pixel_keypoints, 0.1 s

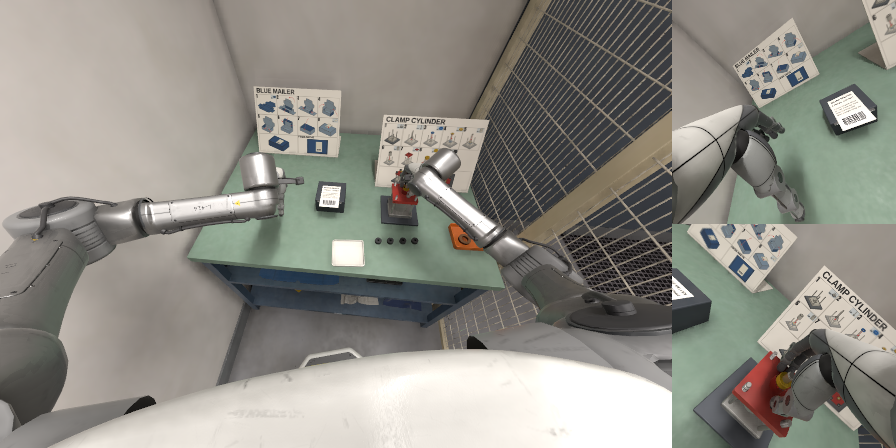R 269 -132 855, 0 58 82, -9 -81 58, 38, tips 14 24 134, 26 78 135, 7 78 136, -11 44 69. L -173 -86 732, 0 58 81, 16 80 -57, 104, tips 9 10 133, 25 -112 135, 6 -113 135, -11 -113 131. Base. Camera 755, 0 -58 -82

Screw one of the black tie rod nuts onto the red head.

R578410499571453503567440496t500500500i500500500m500500500r500500501 L438417500447481500446439500
